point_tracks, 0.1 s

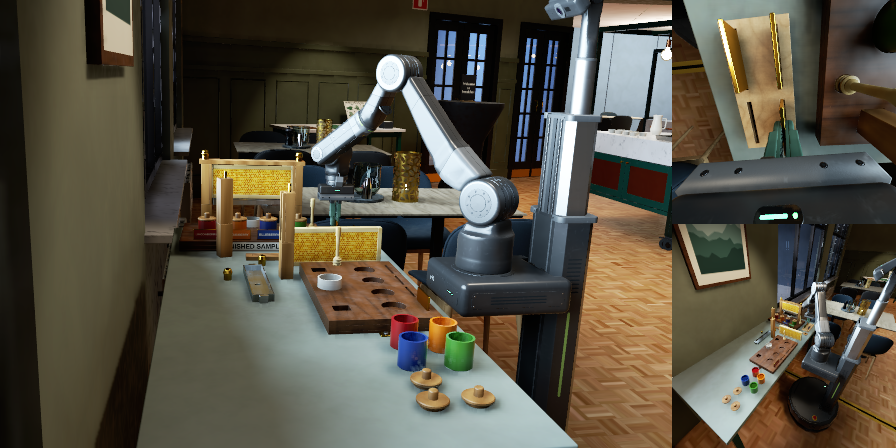R -4 -7 2152, -4 98 21, -98 0 -20, 4. Base. Camera 503, 4 -98 -22
0: (335.2, 183.9, 2.127)
1: (337.3, 220.7, 2.154)
2: (330.1, 220.7, 2.150)
base: (0.000, 0.000, 0.000)

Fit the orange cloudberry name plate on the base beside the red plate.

0: (336.0, 173.6, 2.113)
1: (337.5, 210.8, 2.141)
2: (331.4, 210.7, 2.137)
